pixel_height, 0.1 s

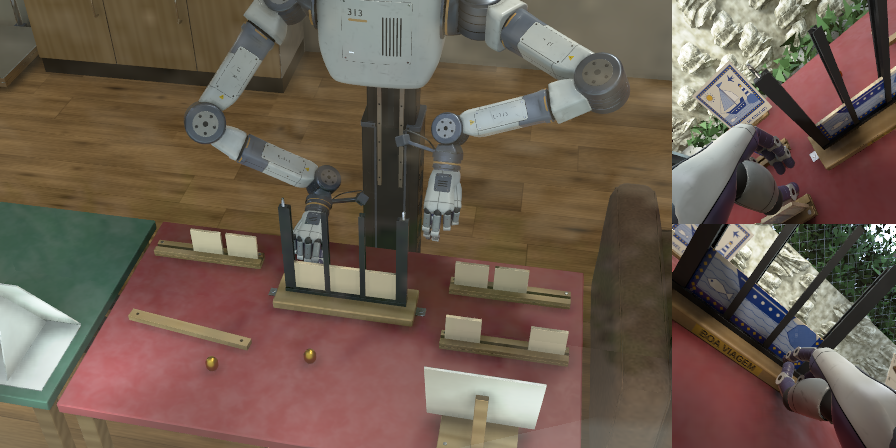R -102 1407 1518, -11 87 -49, -19 -50 -85, 0, tips 33 78 95, 29 111 121, 5 41 64, -10 37 59, -22 37 54. L 170 1247 1465, 0 100 -1, 22 0 97, 17, tips 16 -31 125, 24 -62 125, 6 -63 126, -10 -40 66, -21 -39 60. Base. Camera 1419, -2 64 77, 100 4 0

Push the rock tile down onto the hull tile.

R318256042t501500501i500500500m500500500r500500500l500500500 L455241145500500500501i500500500m500499500r500500500l500500500
